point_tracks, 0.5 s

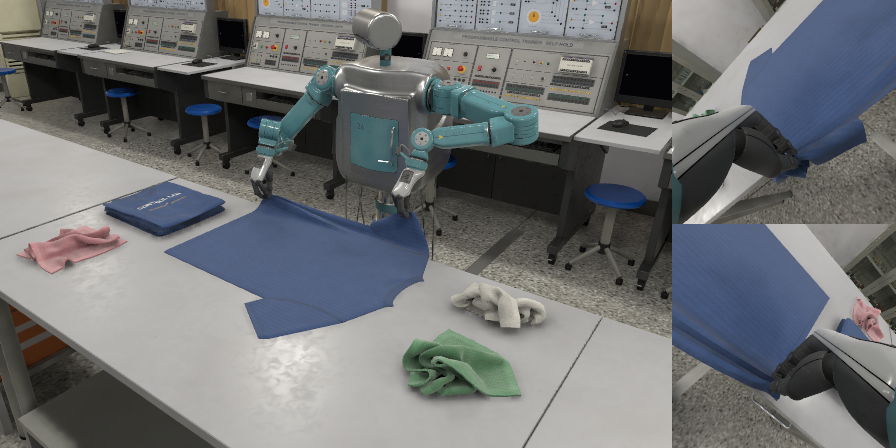R -238 -101 1968, 16 79 59, -57 56 -60, 0, tips 15 36 125, 22 49 125, 8 52 126. L 203 -33 1716, 11 83 55, 58 -50 64, 0, tips 15 -36 125, 21 -48 125, 4 -47 125. Base. Camera 1598, 0 -91 -42
0: (257.6, 164.1, 1.897)
1: (267.8, 192.2, 1.974)
2: (264.0, 195.3, 1.962)
3: (0.015, 0.036, 0.125)
4: (0.022, 0.049, 0.125)
5: (0.008, 0.052, 0.126)
10: (400.6, 177.0, 1.651)
11: (404.3, 210.3, 1.723)
12: (400.9, 213.6, 1.710)
13: (0.015, -0.036, 0.125)
14: (0.021, -0.048, 0.125)
15: (0.004, -0.047, 0.125)
base: (0.000, 0.000, 0.000)

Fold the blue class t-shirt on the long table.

0: (249.4, 164.7, 1.866)
1: (261.6, 191.5, 1.949)
2: (257.9, 195.0, 1.938)
3: (0.020, 0.075, 0.106)
4: (0.017, 0.024, 0.112)
5: (0.005, 0.039, 0.119)
10: (384.1, 170.7, 1.568)
11: (389.3, 205.4, 1.641)
12: (385.7, 208.9, 1.628)
13: (0.020, -0.072, 0.106)
14: (0.018, -0.025, 0.112)
15: (0.005, -0.036, 0.118)
